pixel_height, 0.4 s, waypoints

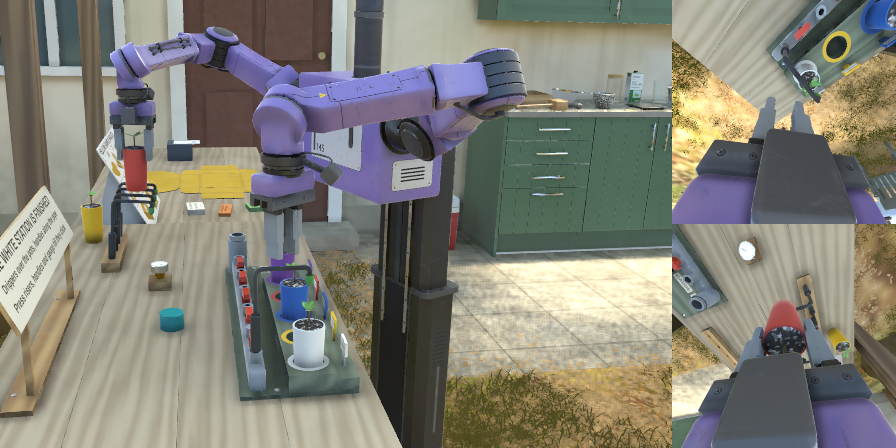R -459 342 1704, 0 100 0, -100 0 -1, 55. L -75 368 1116, 0 100 0, 66 0 75, 26. Base. Camera 626, 1 28 96, 100 -2 0

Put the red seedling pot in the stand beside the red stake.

R176174265499461499497 L282247258500500500500
